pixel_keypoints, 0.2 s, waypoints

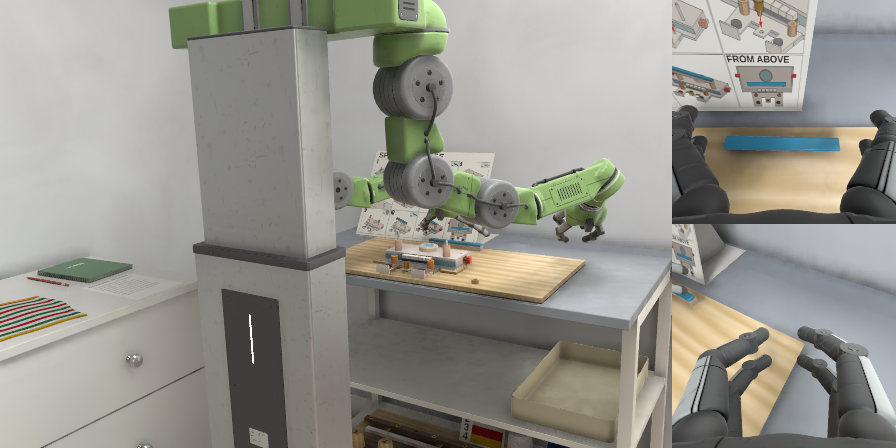R 603 20 1633, 10 46 88, 99 -2 -10, 31, tips 18 -24 147, 18 23 147, -18 23 146, -18 -23 147. L 353 10 1870, 45 57 69, 80 9 -59, 126, tips 19 96 132, 18 -95 133, -18 -95 133, -18 96 133. Base. Camera 485, -5 -98 -21

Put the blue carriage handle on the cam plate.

R747476500727511500744510500t500500500i500500500m500500500r500500500 L606471501t500500500i500499499m500499499r500500500 B500500500
